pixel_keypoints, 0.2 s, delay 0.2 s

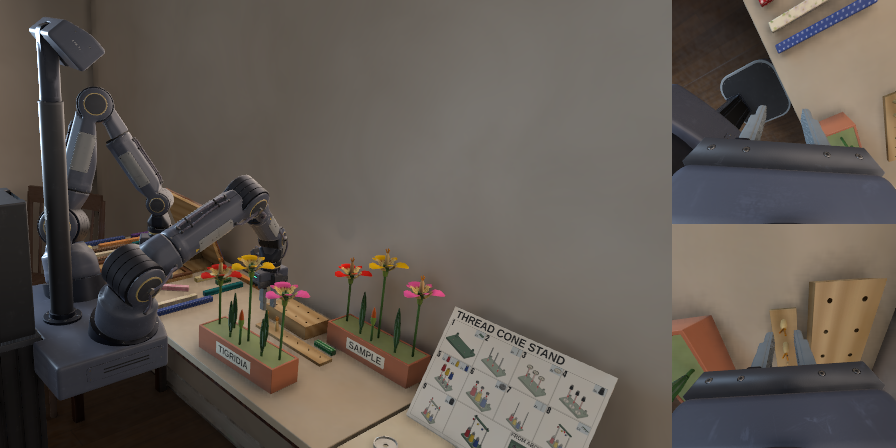R -212 251 1947, -8 95 30, 71 -15 68, 28. L -523 148 1852, -9 95 30, 97 1 25, 50. Base. Camera 925, 8 -95 -30

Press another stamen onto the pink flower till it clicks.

R434568501426624501437619501 L324516500 B500500500
